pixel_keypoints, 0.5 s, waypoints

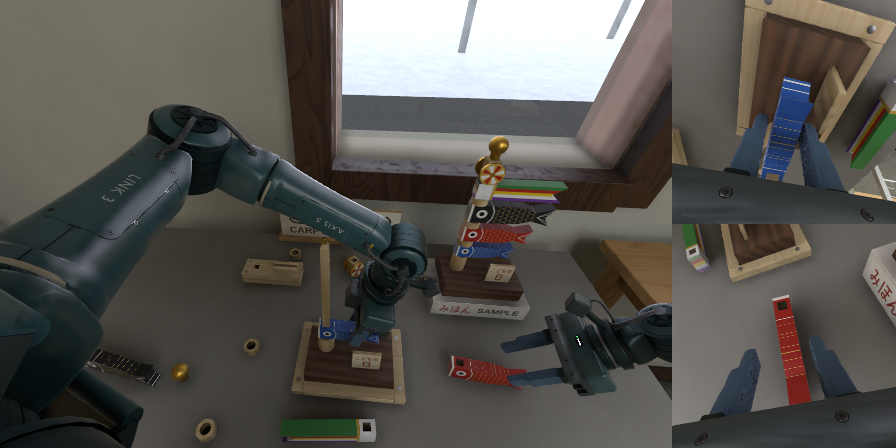R 303 237 536, -71 44 55, 20 -62 76, 48. L 36 189 562, -27 73 63, -8 63 -77, 31. Base. Camera 595, 0 -78 -63

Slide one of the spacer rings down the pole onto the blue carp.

R756682500 L545588481520672479521630488
